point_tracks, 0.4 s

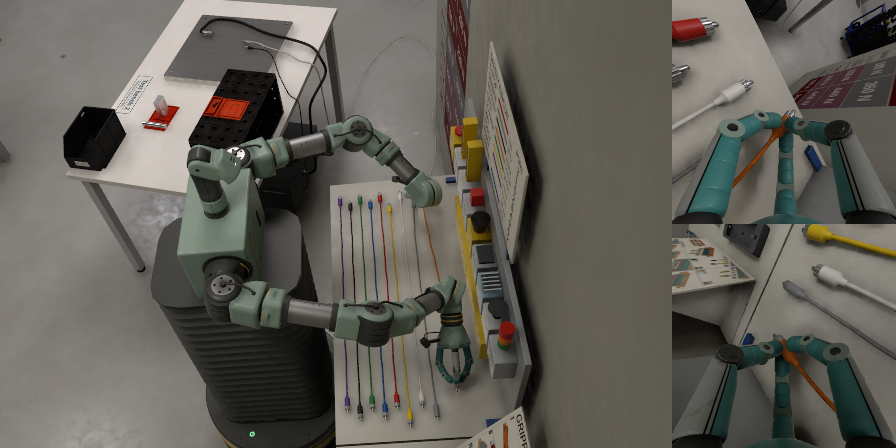R 323 417 1809, 8 99 6, 8 -7 99, 9, tips 0 -10 143, 13 4 144, -13 5 145. L 272 -129 2243, 0 -16 99, -15 -98 -16, 9, tips 0 9 143, 12 -4 144, -13 -5 144. Base. Camera 2553, -11 -61 -78
0: (451.8, 333.9, 1.801)
1: (455.4, 379.3, 1.794)
2: (454.3, 376.1, 1.823)
3: (0.000, -0.010, 0.143)
4: (0.013, 0.004, 0.144)
5: (-0.013, 0.005, 0.145)
10: (420.9, 188.6, 2.125)
11: (415.8, 180.3, 2.241)
12: (416.9, 188.8, 2.245)
13: (0.000, 0.009, 0.143)
14: (0.012, -0.004, 0.144)
15: (-0.013, -0.005, 0.144)
base: (0.000, 0.000, 0.000)

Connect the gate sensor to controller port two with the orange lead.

0: (451.6, 333.9, 1.801)
1: (455.1, 378.8, 1.799)
2: (454.4, 376.6, 1.818)
3: (0.000, -0.007, 0.142)
4: (-0.002, 0.001, 0.137)
5: (0.001, 0.001, 0.137)
10: (421.1, 188.9, 2.123)
11: (416.1, 181.9, 2.240)
12: (416.9, 187.8, 2.243)
13: (0.000, 0.006, 0.141)
14: (-0.002, -0.001, 0.137)
15: (0.001, -0.001, 0.137)
